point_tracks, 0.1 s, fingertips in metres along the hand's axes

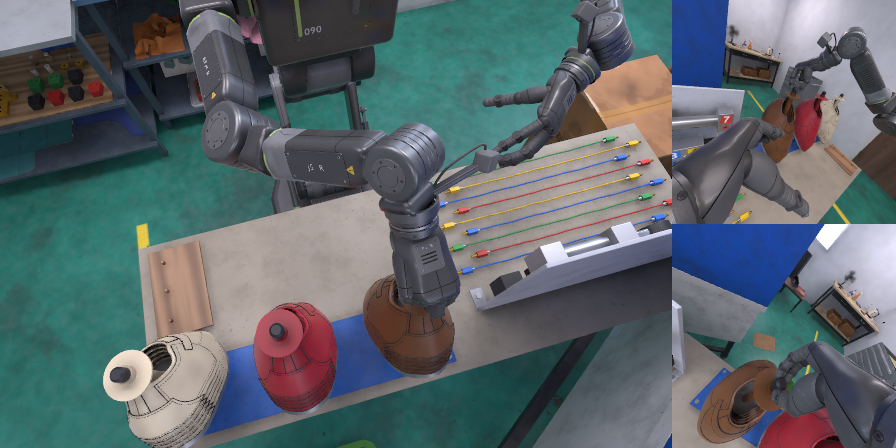R 131 92 598, 2 39 92, 34 86 -37, 14, tips 16 33 124, 24 63 126, 7 62 126, -10 43 56, -22 42 51. L 283 -172 729, -84 24 50, 1 -90 44, 96, tips 16 12 123, 21 -102 125, 3 -106 126, -13 -107 122, -27 -102 104. Base. Camera 993, -2 -38 -92
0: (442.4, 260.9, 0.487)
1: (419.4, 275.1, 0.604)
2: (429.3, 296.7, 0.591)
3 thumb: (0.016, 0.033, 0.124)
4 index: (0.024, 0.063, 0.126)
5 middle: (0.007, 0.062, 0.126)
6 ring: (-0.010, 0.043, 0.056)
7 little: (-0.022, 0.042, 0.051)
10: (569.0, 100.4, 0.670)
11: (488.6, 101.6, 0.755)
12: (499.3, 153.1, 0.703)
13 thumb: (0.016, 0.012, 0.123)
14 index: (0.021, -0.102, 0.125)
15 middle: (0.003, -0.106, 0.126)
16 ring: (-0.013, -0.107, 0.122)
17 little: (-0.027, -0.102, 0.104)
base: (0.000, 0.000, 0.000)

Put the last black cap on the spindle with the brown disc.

0: (442.2, 260.4, 0.488)
1: (418.9, 273.9, 0.605)
2: (429.3, 296.6, 0.592)
3 thumb: (0.015, 0.032, 0.124)
5 middle: (0.007, 0.063, 0.126)
7 little: (-0.021, 0.041, 0.051)
10: (569.0, 100.2, 0.670)
11: (488.5, 101.5, 0.755)
12: (499.3, 152.9, 0.703)
13 thumb: (0.015, 0.012, 0.123)
14 index: (0.021, -0.105, 0.125)
16 ring: (-0.013, -0.106, 0.122)
17 little: (-0.028, -0.104, 0.102)
